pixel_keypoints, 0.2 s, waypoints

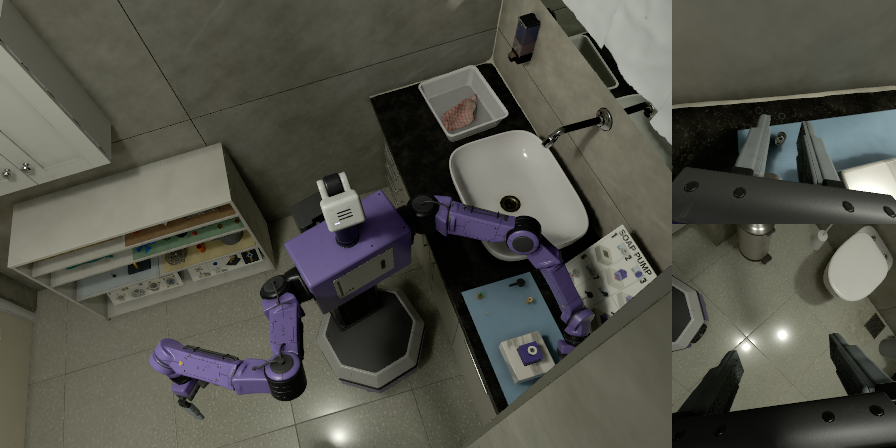R -367 501 1380, 35 74 57, -34 67 -66, 94. L 748 489 1512, 3 99 17, -99 1 15, 31. Base. Camera 1705, -14 -47 -87

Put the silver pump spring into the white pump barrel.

R350724500382733500362787500 L736681506726734506743735506 B500500500
